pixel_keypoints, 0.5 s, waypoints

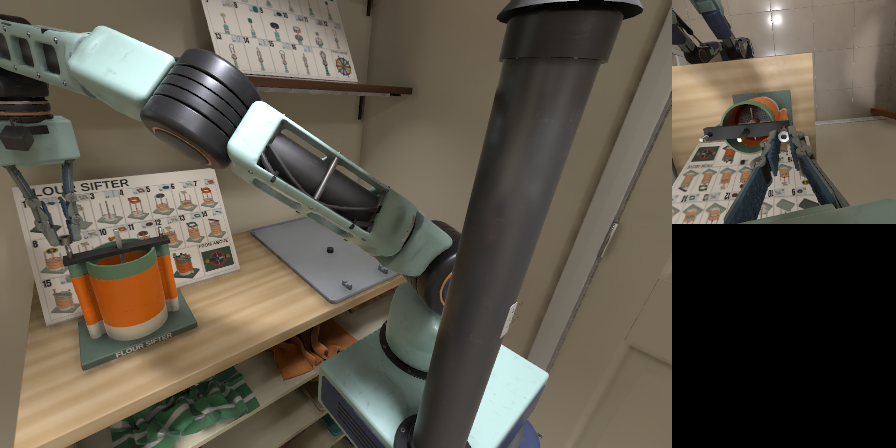R -465 11 531, -6 91 40, -66 27 -70, 16. Base. Camera 499, 6 -91 -40

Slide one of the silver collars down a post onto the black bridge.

R207415510237515498222520519 B500500500
